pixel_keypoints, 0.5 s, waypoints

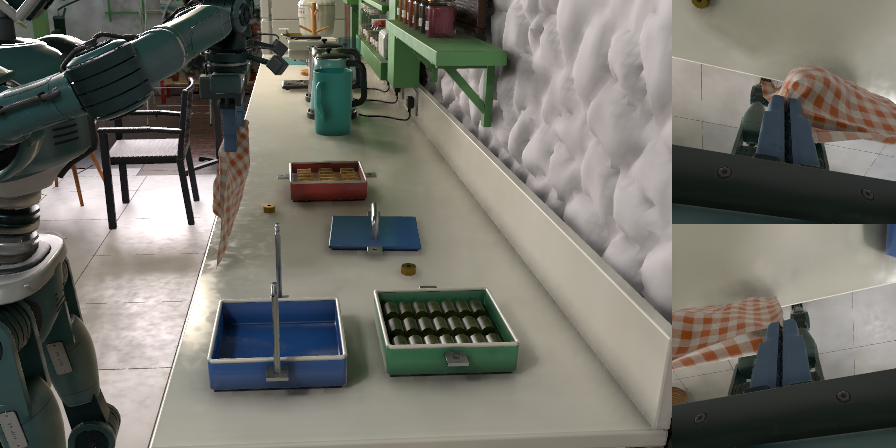R -175 -134 1221, -1 94 34, 6 34 -94, 2. L -189 -203 1417, -1 94 34, 6 34 -94, 3. Base. Camera 534, 0 -94 -34

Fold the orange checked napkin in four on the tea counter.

R433324519435427516434431520 L434293517437386519436382515 B500500500
